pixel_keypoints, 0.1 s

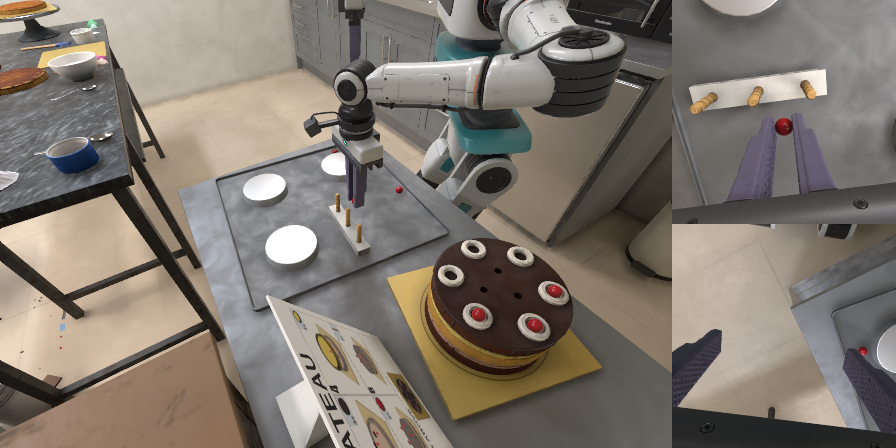R 57 -484 933, 5 70 71, -8 71 -70, 128. L 45 -59 719, 4 69 72, -43 -64 64, 18. Base. Camera 545, -5 -70 -71

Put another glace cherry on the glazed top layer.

L522393492518454490525466496 B500500500
